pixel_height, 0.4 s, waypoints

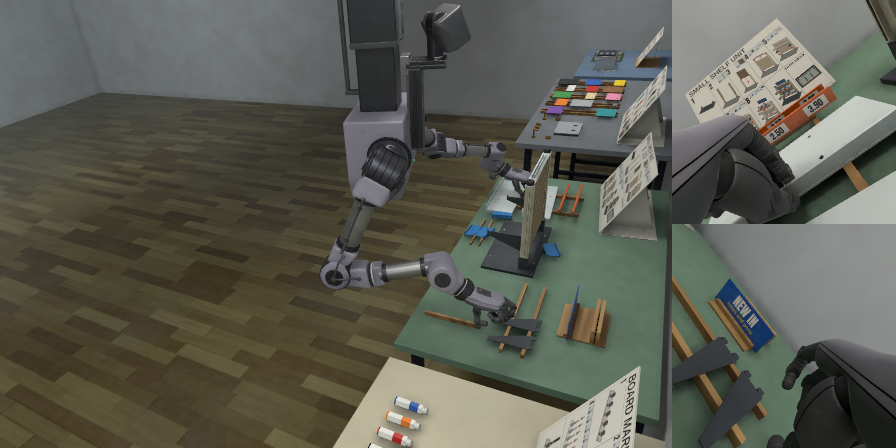R 351 1009 1142, 23 96 -17, 96 -25 -14, 29, tips 15 16 109, 24 77 109, 5 44 74, -11 40 66, -27 37 60. L 714 1075 2010, 31 94 -15, -85 35 41, 1, tips 15 -38 125, 21 -54 126, 5 -54 126, -11 -40 66, -27 -38 59. Base. Camera 1095, -5 49 87, 99 10 0

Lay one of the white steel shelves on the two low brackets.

R496323086500500500499t500500500i500500501m500500500r500500500l500500500 L527194028500500500499t504468483i498520491m500514491r500500496l500500497
